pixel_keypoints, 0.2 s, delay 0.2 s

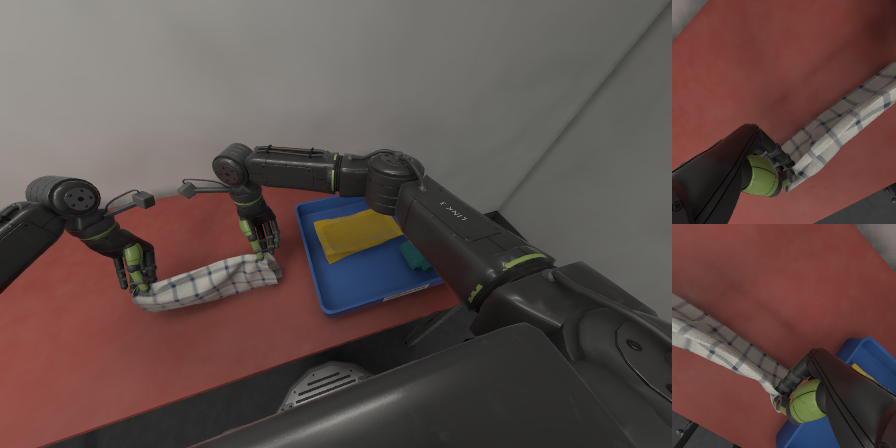R -185 74 557, 21 97 10, -21 -6 98, 0, tips 13 36 124, 19 50 125, 5 52 127, -12 47 121, -28 49 109. L -417 135 506, 22 97 9, 22 4 -97, 0, tips 16 -39 125, 22 -52 126, 3 -48 126, -12 -47 122, -27 -49 109. Base. Camera 607, 0 -62 -78

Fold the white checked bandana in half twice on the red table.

R411475497423548499424545499t504521492i501487495m500491496l500500500 L295514498309595499314591499t501479491i498513495m501506497l500500500 B500500500
